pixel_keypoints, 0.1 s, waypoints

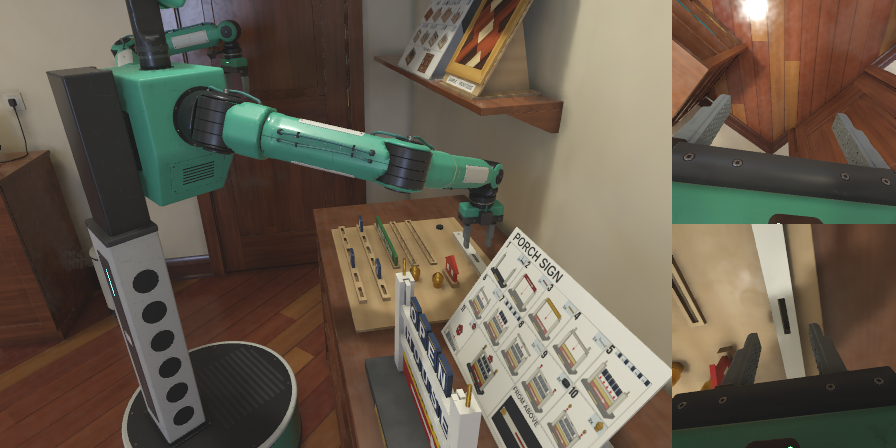R 403 54 1261, 4 90 44, 100 -7 5, 52. L -363 -488 1639, 5 90 44, -67 -30 68, 110. Base. Camera 705, -5 -89 -44

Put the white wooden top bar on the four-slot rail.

R643473506626532505653528506 L397251499393300499411305499 B500501500
